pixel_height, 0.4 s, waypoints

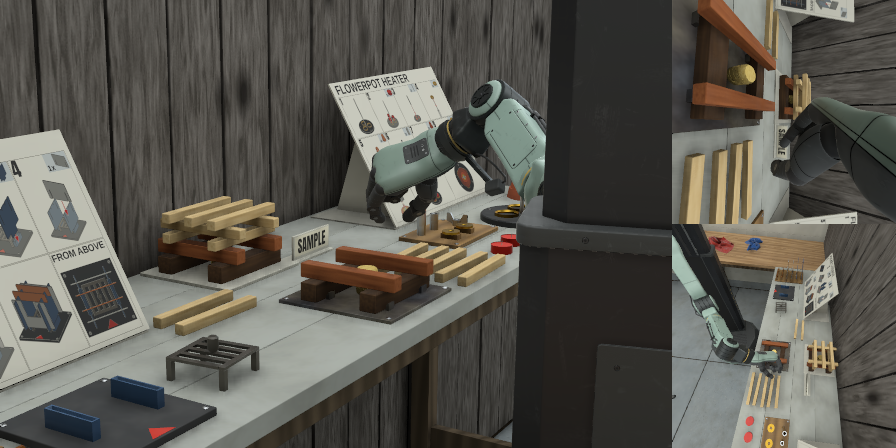R 94 390 1710, -10 74 67, -99 0 -14, 13, tips 19 33 149, 20 79 150, 8 52 90, -13 48 80. Base. Camera 488, 0 23 97, 100 0 0

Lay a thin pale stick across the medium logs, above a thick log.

R398214087504551500500t500499500i500500500m500500500r500500500 B500500500
